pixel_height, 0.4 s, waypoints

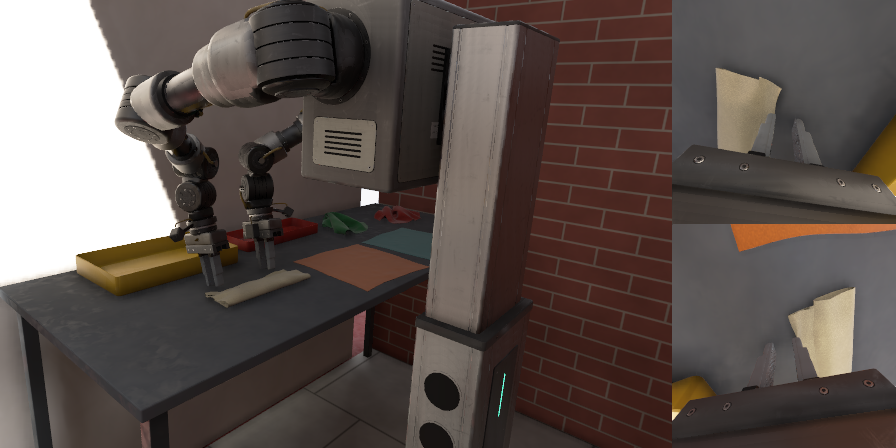R -167 424 1189, 16 97 -19, 74 -25 -63, 24. L -273 424 1058, 22 97 -12, -74 24 62, 24. Base. Camera 448, 1 25 97, 100 -4 0

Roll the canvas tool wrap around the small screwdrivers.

R265254052507500513521 L214268052512500509521 B500500500
